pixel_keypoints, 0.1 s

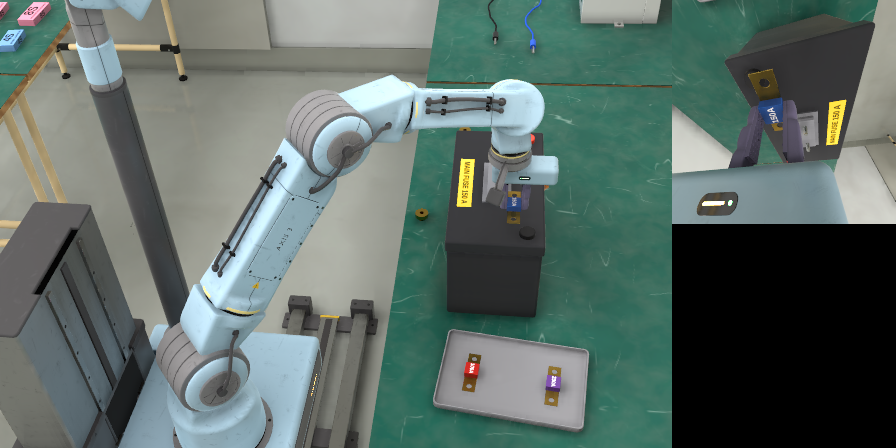R 294 -40 1445, 9 74 67, -98 -5 19, 23. Base. Camera 1222, -9 -74 -67

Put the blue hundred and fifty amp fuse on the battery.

R671354526674437526663436523
